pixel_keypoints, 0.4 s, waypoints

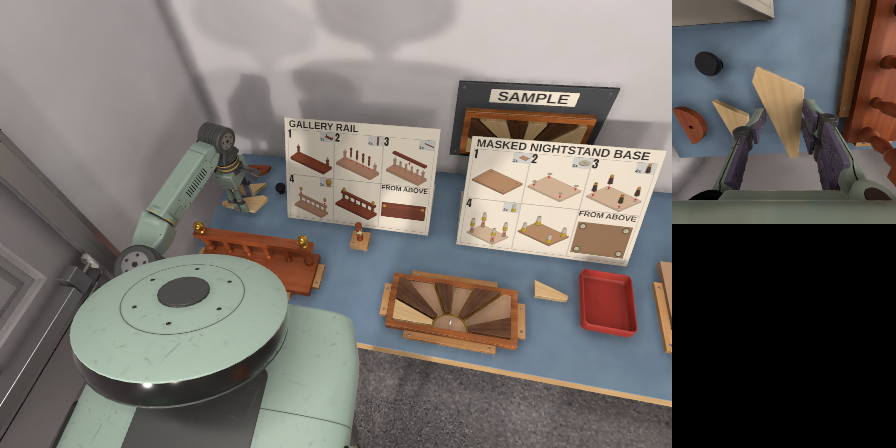R -269 -73 1289, 12 58 81, -29 80 -53, 46. Base. Camera 1047, -12 -58 -81

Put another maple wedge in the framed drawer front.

R410393424427427429418450431 B500500500
